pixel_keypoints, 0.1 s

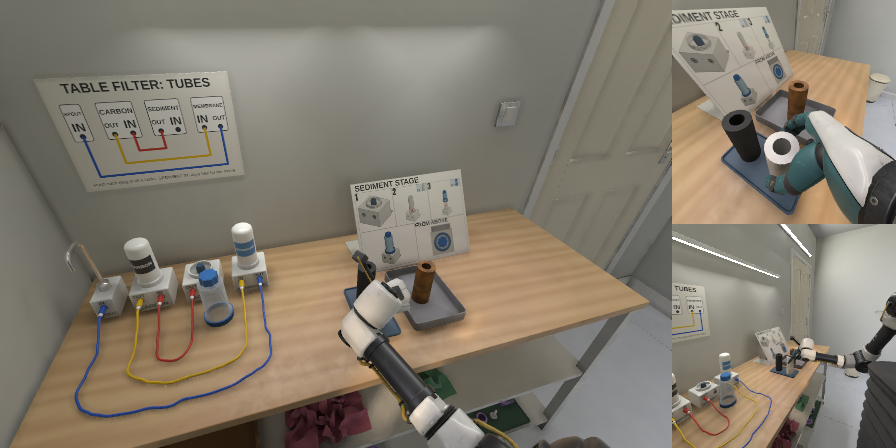R 112 192 832, -28 41 87, 87 -27 41, 67, tips 15 6 124, 23 88 125, 6 88 125, -10 41 66, -21 39 59. Base. Head -36 33. Camera 725, 0 -84 -55

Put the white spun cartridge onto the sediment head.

R562591500532614506550601494t500513500i500486500m500488500l500500500 B500500500
